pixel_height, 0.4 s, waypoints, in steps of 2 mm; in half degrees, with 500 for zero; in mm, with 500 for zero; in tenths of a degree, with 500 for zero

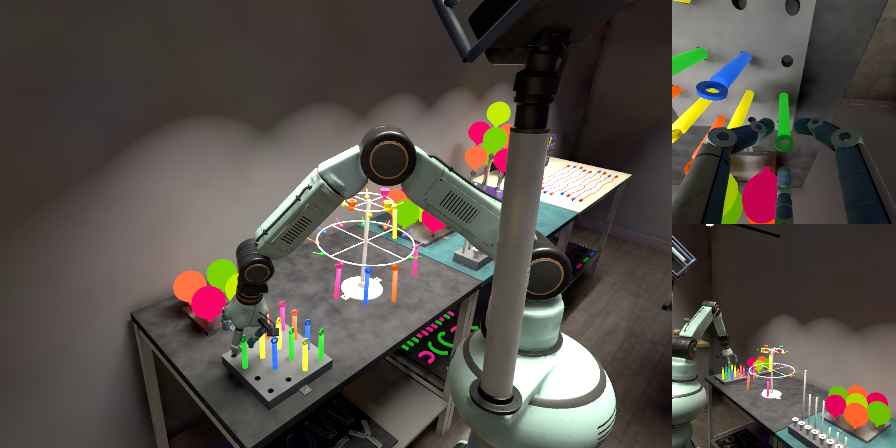R -197 696 819, -19 97 15, -93 -13 -34, 52, tips 0 -21 148, 18 11 147, -51 30 147. Base. Camera 1579, 2 42 91, 100 -4 0

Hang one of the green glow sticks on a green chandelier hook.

R241340442500500500492t500507499i496497500m500500500 B500500500
